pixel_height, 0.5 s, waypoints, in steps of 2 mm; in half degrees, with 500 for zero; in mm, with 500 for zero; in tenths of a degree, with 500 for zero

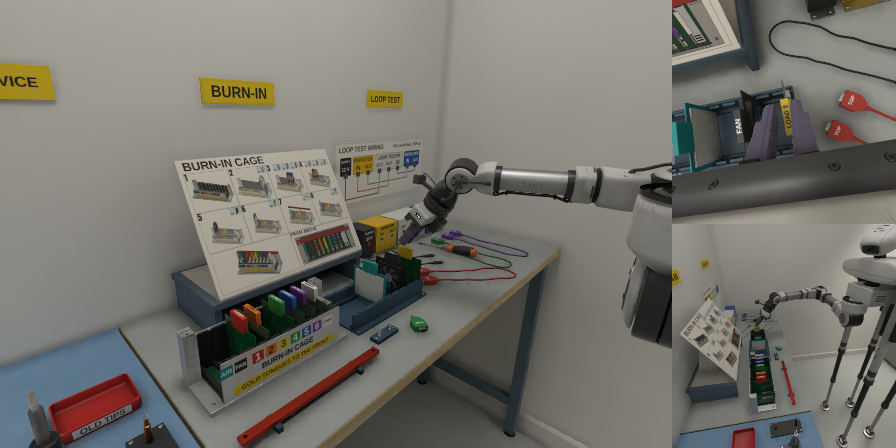R 185 310 890, -42 80 42, 71 0 70, 15. Base. Camera 1311, 0 29 96, 100 -1 0

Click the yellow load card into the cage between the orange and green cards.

R405247488 B500500500
